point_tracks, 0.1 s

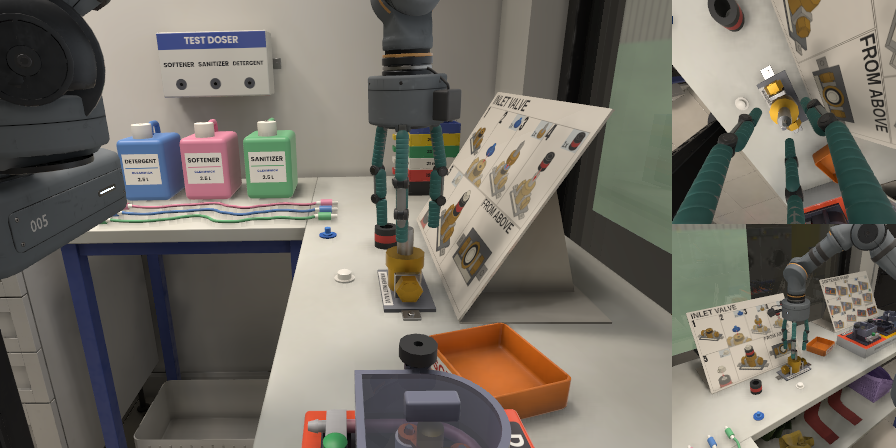R 99 -3 649, 4 95 32, 97 -12 23, 70. Camera 311, -2 -95 -32
0: (405.5, 135.4, 0.611)
1: (374.5, 224.9, 0.638)
2: (434.0, 217.3, 0.659)

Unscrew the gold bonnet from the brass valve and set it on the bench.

0: (405.6, 158.8, 0.620)
1: (374.3, 245.8, 0.647)
2: (433.3, 238.4, 0.668)
